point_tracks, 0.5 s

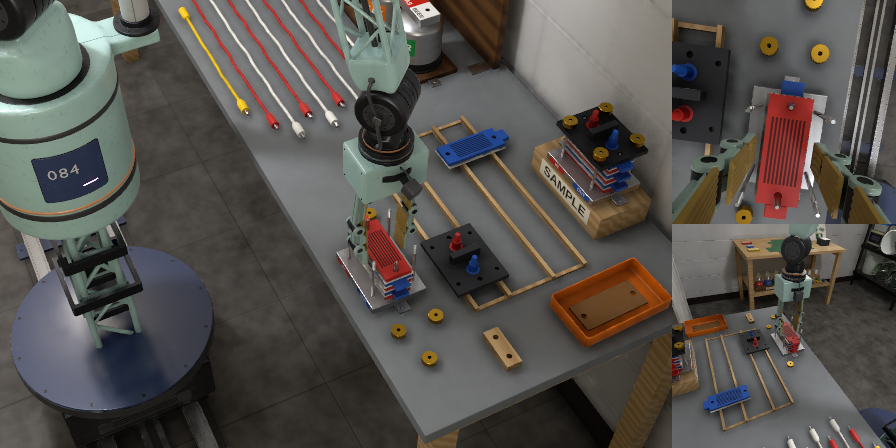R 82 32 1740, 1 66 75, -90 33 -28, 68. Base. Camera 1428, -1 -66 -75
0: (382.7, 195.4, 1.650)
1: (402.3, 232.5, 1.752)
2: (358.8, 249.2, 1.728)
base: (0.000, 0.000, 0.000)

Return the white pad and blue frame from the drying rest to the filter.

0: (387.0, 158.9, 1.596)
1: (405.3, 197.2, 1.702)
2: (364.2, 218.6, 1.670)
